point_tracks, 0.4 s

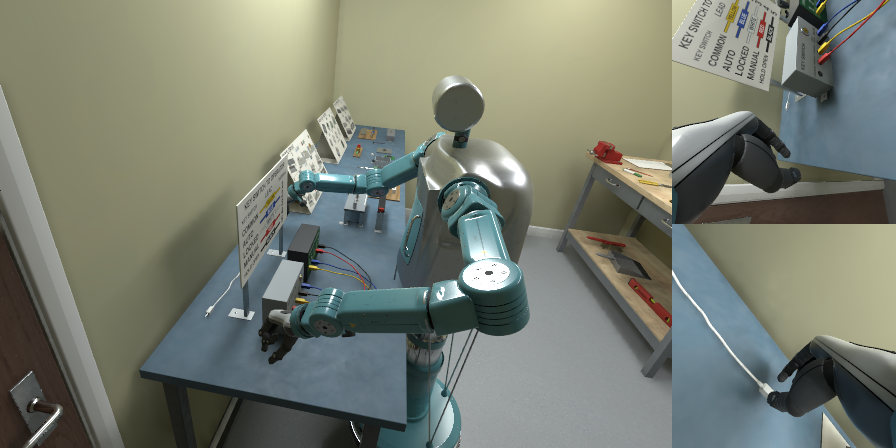R -244 -19 1532, -14 80 58, -99 -15 -2, 9, tips 15 30 124, 15 64 126, 6 43 74. L -146 281 797, -46 86 25, 56 49 -67, 9, tips 15 -29 124, 16 -65 125, 6 -43 74. Base. Camera 770, 8 -88 -48
0: (278.3, 194.3, 1.462)
1: (280.4, 219.0, 1.532)
2: (273.6, 217.9, 1.532)
3: (0.015, 0.030, 0.124)
4: (0.015, 0.064, 0.126)
5: (0.006, 0.043, 0.074)
10: (291.5, 307.3, 0.768)
11: (271.2, 356.0, 0.788)
12: (265.3, 346.3, 0.807)
13: (0.015, -0.029, 0.124)
14: (0.016, -0.065, 0.125)
15: (0.006, -0.043, 0.074)
base: (0.000, 0.000, 0.000)

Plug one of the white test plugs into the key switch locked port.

0: (276.7, 195.6, 1.432)
1: (280.4, 215.9, 1.524)
2: (273.5, 214.8, 1.524)
3: (0.016, 0.030, 0.124)
4: (0.015, 0.064, 0.125)
5: (0.006, 0.044, 0.074)
10: (291.4, 307.4, 0.768)
11: (271.1, 356.1, 0.788)
12: (265.2, 346.3, 0.807)
13: (0.016, -0.029, 0.124)
14: (0.016, -0.064, 0.125)
